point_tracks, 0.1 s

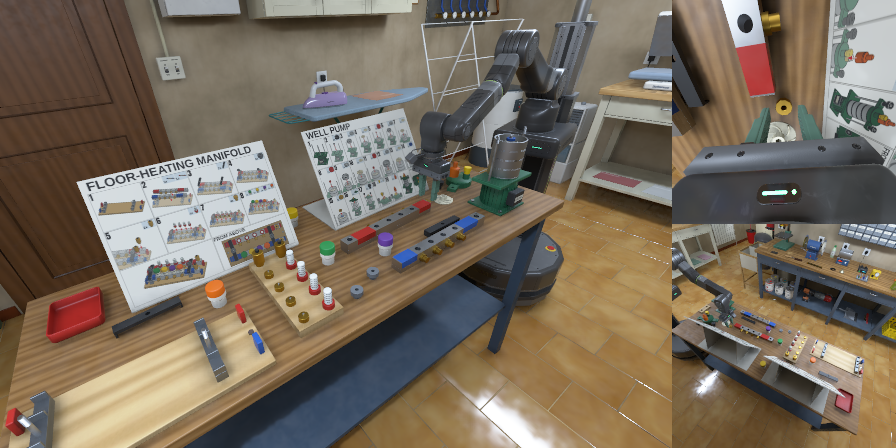R 302 -98 1050, 5 85 52, -58 -41 71, 39. Base. Camera 1297, -4 -85 -52
0: (430.8, 158.5, 0.987)
1: (433.9, 196.5, 1.029)
2: (419.9, 190.4, 1.071)
base: (0.000, 0.000, 0.000)

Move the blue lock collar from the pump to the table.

0: (434.4, 142.9, 0.961)
1: (437.2, 182.4, 1.004)
2: (423.4, 177.0, 1.044)
